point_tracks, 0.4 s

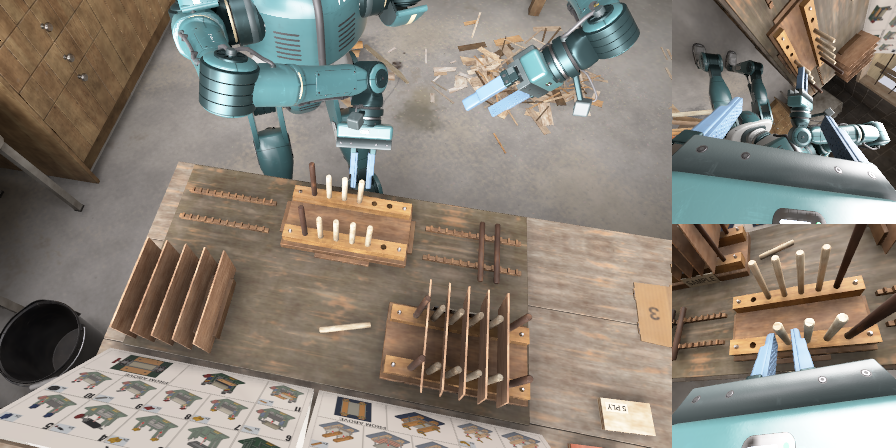R 53 -90 890, -5 94 32, -100 -7 5, 21. L 270 -215 764, -68 36 64, -65 11 -75, 110. Base. Camera 874, 0 -44 -90
0: (364.3, 122.9, 0.851)
1: (369.5, 181.4, 0.889)
2: (350.5, 180.1, 0.891)
10: (549.8, 65.5, 0.688)
11: (468.8, 100.9, 0.716)
12: (496.3, 108.4, 0.813)
base: (0.000, 0.000, 0.000)

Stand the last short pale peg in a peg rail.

0: (365.0, 102.9, 0.806)
1: (370.5, 165.3, 0.844)
2: (350.4, 164.0, 0.846)
10: (549.8, 65.4, 0.688)
11: (468.8, 100.8, 0.716)
12: (496.3, 108.4, 0.813)
